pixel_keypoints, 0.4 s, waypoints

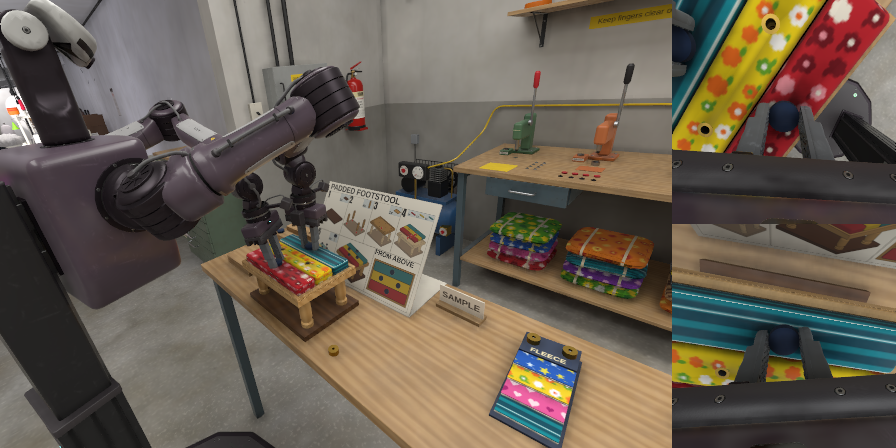R -73 57 930, 10 91 41, 84 15 -53, 28. L -158 94 863, 29 90 34, -30 42 -85, 28. Base. Camera 589, -10 -91 -41

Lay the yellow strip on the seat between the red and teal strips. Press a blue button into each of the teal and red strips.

R469470501469527496479531504 L423489499436556505443546492 B500500500
